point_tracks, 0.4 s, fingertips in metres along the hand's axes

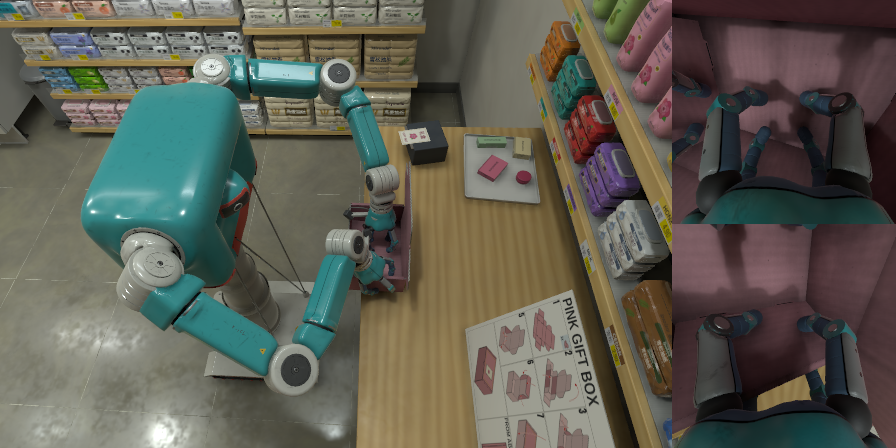R 123 151 1072, 48 49 73, 56 46 -68, 54, tips 0 -39 123, 28 0 124, 0 29 123, -28 0 123. L 124 56 1158, 4 78 63, -70 -43 57, 50, tips 0 31 123, 32 0 123, 0 -32 123, -33 0 123. Base. Camera 1891, -5 -54 -84
0: (362.2, 261.0, 0.984)
1: (373.0, 272.6, 1.097)
2: (391.2, 288.4, 1.046)
3 thumb: (0.000, -0.039, 0.123)
4 index: (0.028, 0.000, 0.124)
5 middle: (0.000, 0.029, 0.123)
6 ring: (-0.028, 0.000, 0.123)
10: (380.1, 208.8, 1.083)
11: (369.7, 237.1, 1.178)
12: (388.3, 248.2, 1.138)
13 thumb: (0.000, 0.031, 0.123)
14 index: (0.032, 0.000, 0.123)
15 middle: (0.000, -0.032, 0.123)
16 ring: (-0.033, 0.000, 0.123)
base: (0.000, 0.000, 0.000)

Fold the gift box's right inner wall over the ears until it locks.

0: (360.7, 264.3, 0.991)
1: (376.3, 276.1, 1.098)
2: (392.0, 289.6, 1.049)
4 index: (0.026, 0.000, 0.124)
5 middle: (0.000, 0.021, 0.123)
6 ring: (-0.019, 0.000, 0.123)
10: (380.1, 211.0, 1.092)
11: (369.3, 239.1, 1.187)
12: (388.0, 250.4, 1.146)
13 thumb: (0.000, 0.032, 0.123)
16 ring: (-0.046, 0.000, 0.125)
